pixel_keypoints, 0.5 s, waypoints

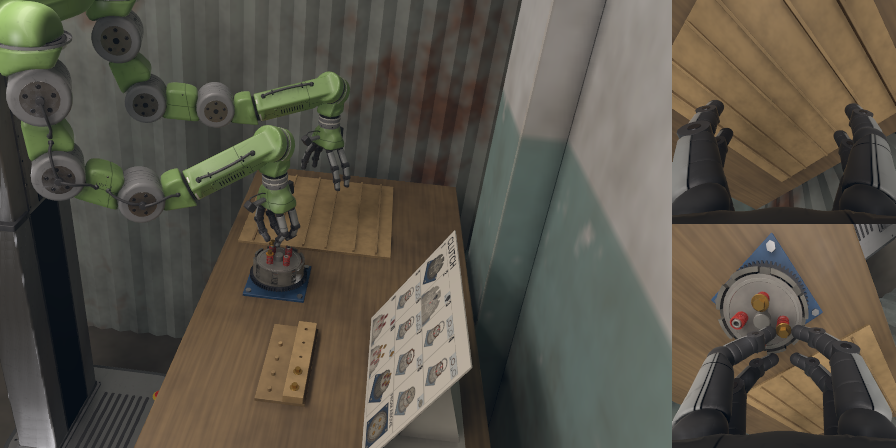R -142 30 1630, -1 82 57, -74 -39 55, 16, tips 18 -16 147, 18 17 147, -18 15 146, -18 -15 146. L -30 -141 1897, -8 86 51, -64 -44 63, 126, tips 18 76 146, 18 -76 146, -18 -71 147, -18 72 147. Base. Camera 975, 8 -86 -51

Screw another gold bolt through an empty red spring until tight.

R437454500439513511428516491t500499500i500499500m500500500r500499500 L491366499473410500505440500t500500500i500499499m500500500r500500500 B500500500
